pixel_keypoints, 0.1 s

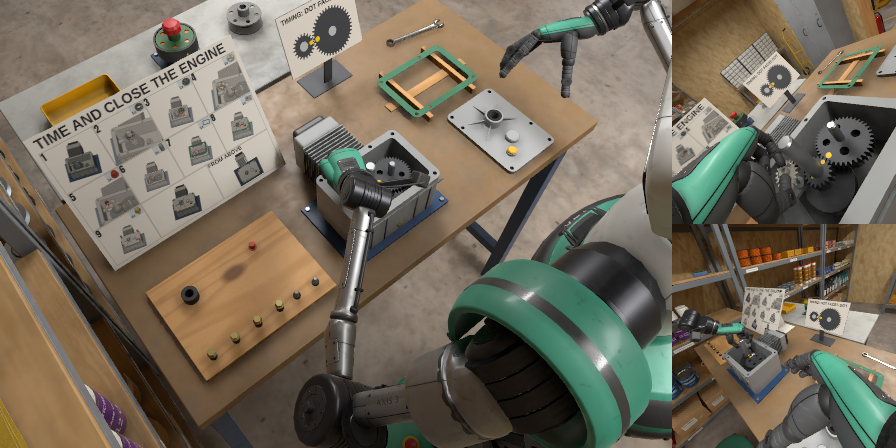R 372 -267 1079, -31 90 29, -90 -38 22, 96, tips 15 -12 123, 21 106 124, 4 106 125, -13 107 122, -28 104 102. L 24 -80 1124, -6 32 95, 26 92 -29, 3, tips 17 -33 106, 18 -59 108, 6 -45 63, -10 -42 56, -22 -42 51. Base. Camera 1926, 0 -50 -87

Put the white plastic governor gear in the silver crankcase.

R724189500t500500500i500500500m500500500r500500500 L517399501512445502510433501t500495498i501505497r500500500l500500500 B500500500
